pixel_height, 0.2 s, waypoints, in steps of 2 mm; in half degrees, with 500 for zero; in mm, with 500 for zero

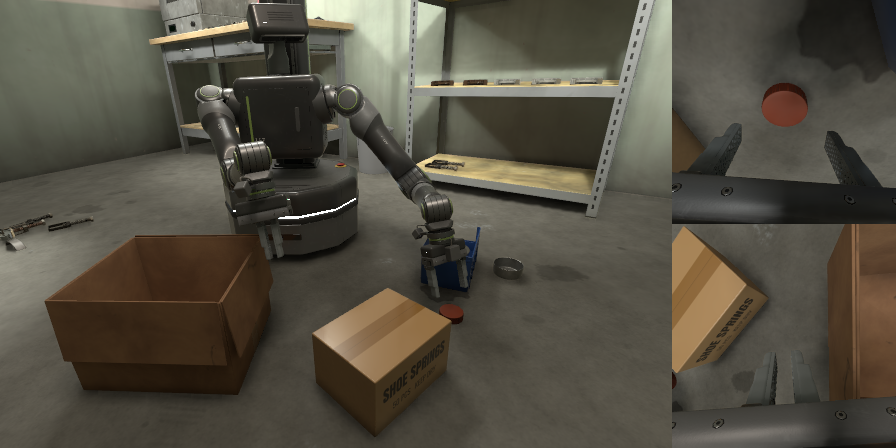R -150 360 694, 17 94 -30, -98 18 2, 14. L 275 531 790, 15 94 -31, 90 0 44, 84. Camera 616, -2 39 92, 100 4 0

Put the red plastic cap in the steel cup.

R273252128 L449291037
